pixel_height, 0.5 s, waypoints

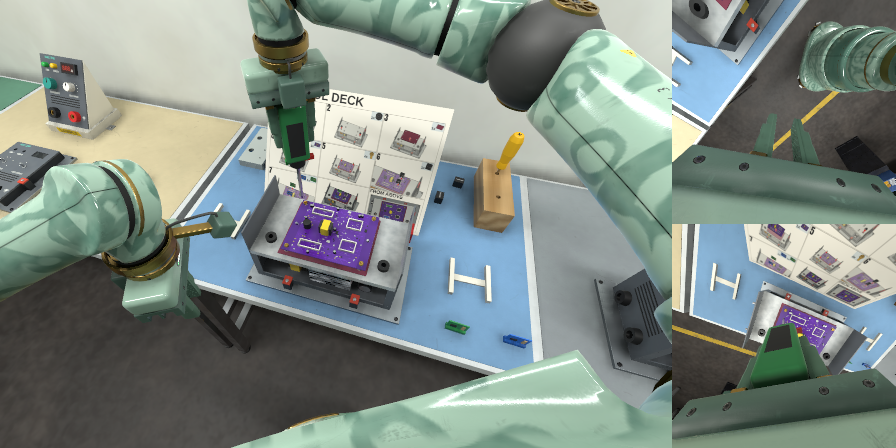R -69 322 417, 0 100 -1, 95 0 32, 42. L -209 423 175, 0 100 -2, 23 -2 -97, 22. Base. Camera 646, 0 80 59, 100 0 0

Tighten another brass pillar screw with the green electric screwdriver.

R299137309501511500490 L190300222 B500500500
